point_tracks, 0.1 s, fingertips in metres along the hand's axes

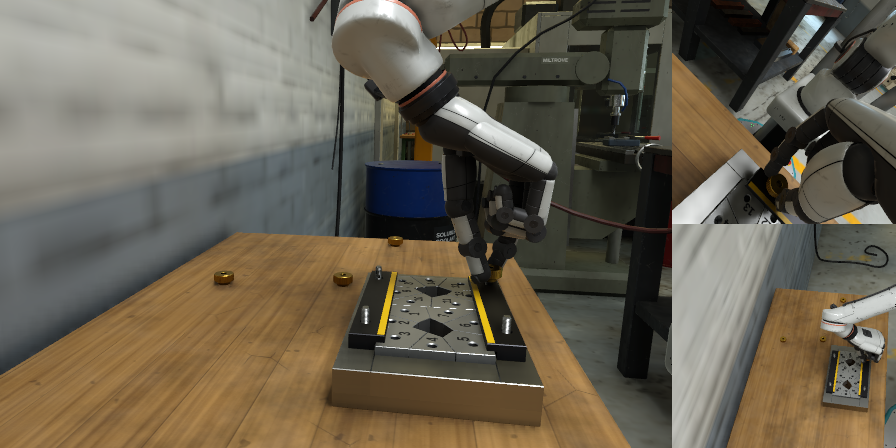R 179 44 606, 2 98 21, 100 -4 8, 0, tips 7 52 177, 38 81 178, 9 63 98, -14 59 87, -31 58 78. Base. Camera 243, 1 -98 -20
0: (492.6, 158.0, 0.580)
1: (479.8, 261.5, 0.605)
2: (496.5, 260.7, 0.606)
3 thumb: (0.007, 0.052, 0.177)
4 index: (0.038, 0.081, 0.178)
5 middle: (0.009, 0.063, 0.098)
6 ring: (-0.014, 0.059, 0.087)
7 little: (-0.031, 0.058, 0.078)
base: (0.000, 0.000, 0.000)

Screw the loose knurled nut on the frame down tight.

0: (492.9, 158.2, 0.580)
1: (480.1, 261.7, 0.605)
2: (496.8, 261.0, 0.606)
3 thumb: (0.019, 0.060, 0.175)
4 index: (0.032, 0.074, 0.175)
6 ring: (-0.014, 0.058, 0.088)
7 little: (-0.031, 0.058, 0.079)
